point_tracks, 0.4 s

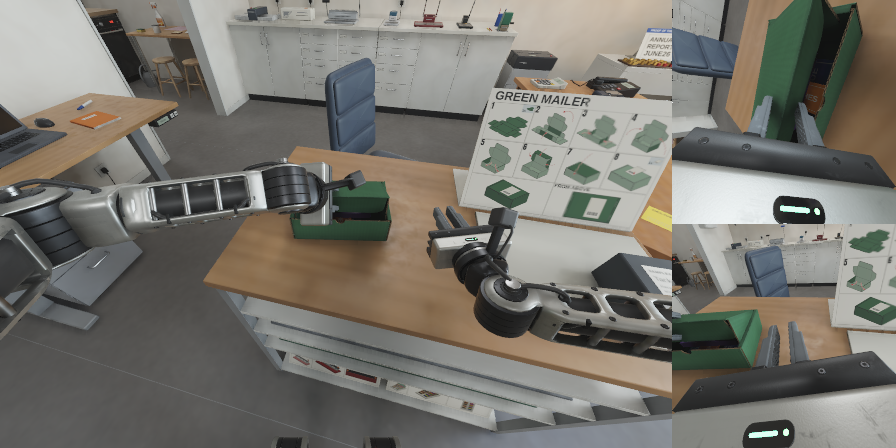R 215 -20 474, -1 -60 80, 99 -11 -8, 14. L -7 -57 535, 30 -4 95, 0 100 4, 33. Base. Head 0 47. Camera 1327, 0 -68 -73
0: (471.3, 255.6, 0.378)
1: (434.5, 213.9, 0.475)
2: (452.1, 211.9, 0.473)
10: (310.8, 193.2, 0.421)
11: (332.0, 209.1, 0.537)
12: (331.9, 185.4, 0.534)
base: (0.000, 0.000, 0.000)
head: (0.001, 0.819)

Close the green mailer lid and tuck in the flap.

0: (557.8, 292.2, 0.333)
1: (496.7, 236.7, 0.429)
2: (519.3, 227.7, 0.416)
10: (309.8, 188.3, 0.414)
11: (331.9, 221.2, 0.519)
12: (331.7, 190.9, 0.533)
head: (0.000, 0.817)
